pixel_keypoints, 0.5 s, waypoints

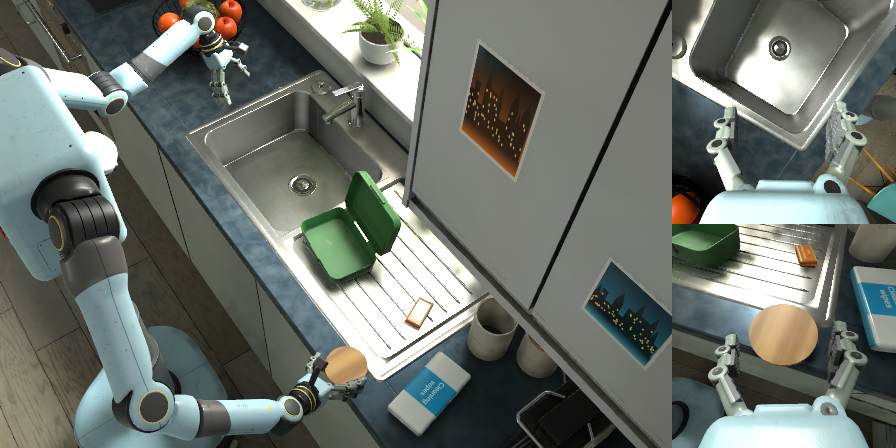R 12 346 1705, 54 -26 80, 81 44 -40, 104. L -285 -382 2048, 33 69 65, -42 72 -55, 104. Camera 1620, 0 -59 -81

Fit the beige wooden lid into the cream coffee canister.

R482743515488691514530728514 L382247500389320500410280500
